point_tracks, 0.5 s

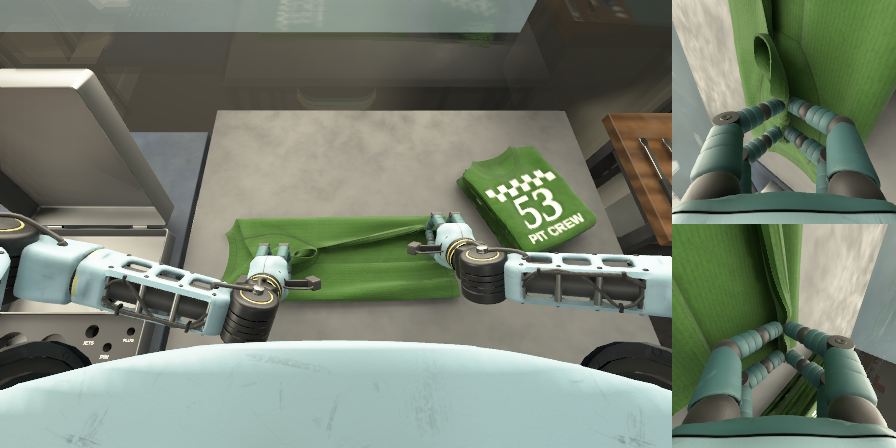R 220 12 692, 0 -29 96, -1 -96 -29, 0, tips 18 -9 128, 19 7 128, -19 8 129, -19 -7 128. L -116 75 651, 0 -23 97, 0 97 23, 0, tips 19 9 128, 19 -6 127, -19 -8 129, -19 8 128. Base. Head 0 64. Camera 658, 0 -43 -90
0: (457.9, 249.0, 0.577)
1: (436.9, 233.1, 0.695)
2: (437.7, 224.2, 0.689)
3: (0.018, -0.009, 0.128)
4: (0.019, 0.007, 0.128)
5: (-0.019, 0.008, 0.129)
6: (-0.019, -0.007, 0.128)
10: (264.7, 284.6, 0.534)
11: (277.6, 264.7, 0.653)
12: (277.2, 255.3, 0.648)
13: (0.019, 0.009, 0.128)
14: (0.019, -0.006, 0.127)
15: (-0.019, -0.008, 0.129)
16: (-0.019, 0.008, 0.128)
base: (0.000, 0.000, 0.000)
head: (0.001, 1.120)

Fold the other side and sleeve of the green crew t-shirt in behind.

0: (457.8, 250.8, 0.578)
1: (436.9, 234.1, 0.696)
2: (437.7, 225.2, 0.690)
3: (0.018, 0.016, 0.112)
4: (0.019, -0.029, 0.099)
5: (-0.019, -0.029, 0.098)
6: (-0.019, 0.028, 0.099)
10: (265.2, 289.7, 0.540)
11: (277.8, 266.9, 0.658)
12: (277.4, 257.8, 0.653)
13: (0.019, -0.016, 0.112)
14: (0.019, 0.028, 0.100)
15: (-0.019, 0.029, 0.099)
16: (-0.019, -0.028, 0.099)
